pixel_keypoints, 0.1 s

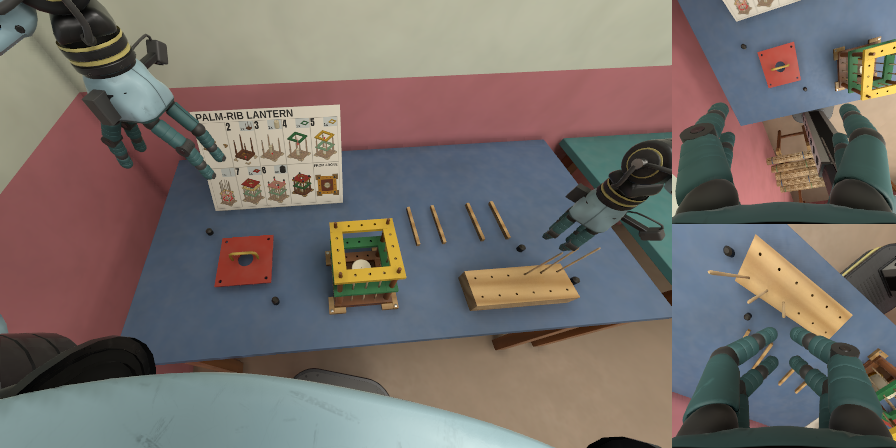R 488 27 584, 0 55 84, -77 54 -35, 12, tips 19 -14 131, 19 14 131, -19 14 131, -19 -14 131. L -249 -101 406, 0 55 84, 98 14 -10, 112, tips 19 66 131, 19 -66 131, -19 -66 131, -19 66 131. Base. Camera 719, 0 -55 -84

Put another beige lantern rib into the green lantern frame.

R766474511725515511716530507t500500500i500500500m500500500r500500500 L282281500376407500296392500 B500500500
